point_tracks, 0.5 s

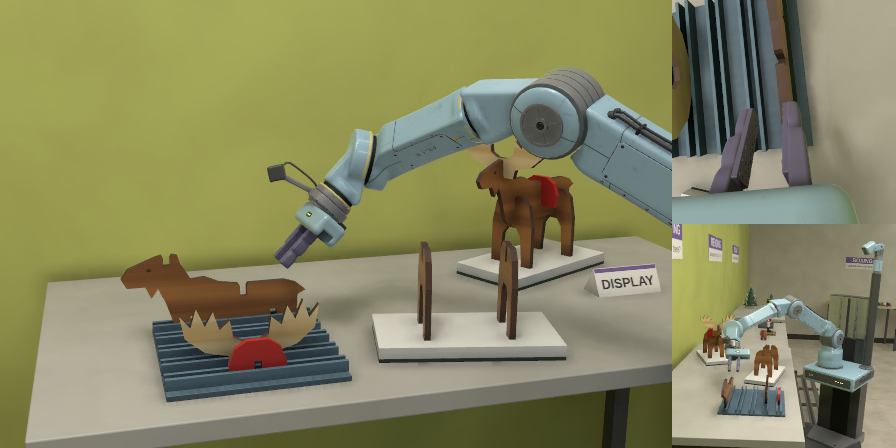R -79 46 1339, -67 74 -5, -31 -22 92, 22. Base. Camera 478, 0 -97 -24
0: (335.6, 194.5, 1.344)
1: (286.3, 257.1, 1.319)
2: (279.2, 249.9, 1.358)
base: (0.000, 0.000, 0.000)

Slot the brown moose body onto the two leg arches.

0: (330.1, 200.9, 1.344)
1: (279.1, 262.6, 1.323)
2: (273.5, 255.3, 1.362)
